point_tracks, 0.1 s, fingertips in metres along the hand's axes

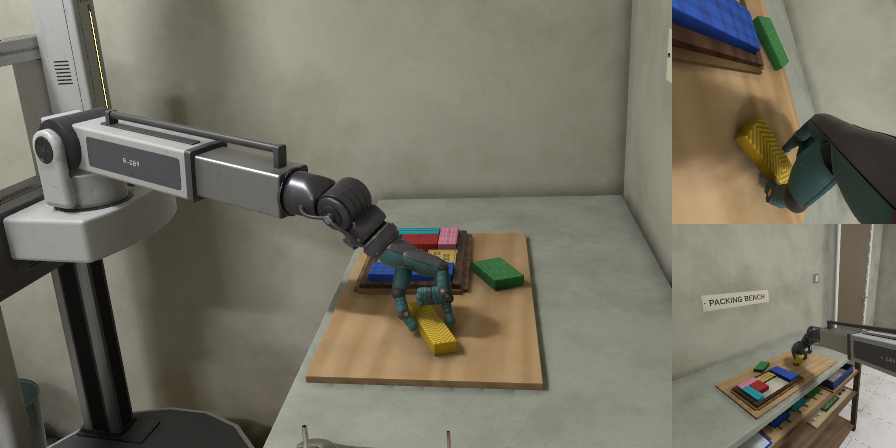R 151 152 1194, 15 98 -12, 98 -13 14, 26, tips 15 18 122, 15 81 123, 6 36 87, -8 31 79, -18 32 71. Base. Camera 575, -8 -94 -32
0: (417.3, 244.4, 1.209)
1: (415.6, 320.4, 1.191)
2: (443.1, 316.2, 1.197)
3 thumb: (0.015, 0.018, 0.122)
4 index: (0.015, 0.081, 0.123)
5 middle: (0.006, 0.036, 0.087)
6 ring: (-0.008, 0.031, 0.079)
7 little: (-0.018, 0.032, 0.071)
base: (0.000, 0.000, 0.000)

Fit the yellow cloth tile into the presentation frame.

0: (417.2, 244.4, 1.209)
1: (416.4, 320.3, 1.191)
2: (442.2, 316.3, 1.197)
3 thumb: (0.015, 0.021, 0.122)
4 index: (0.015, 0.078, 0.123)
5 middle: (0.007, 0.037, 0.087)
6 ring: (-0.008, 0.031, 0.078)
7 little: (-0.018, 0.032, 0.070)
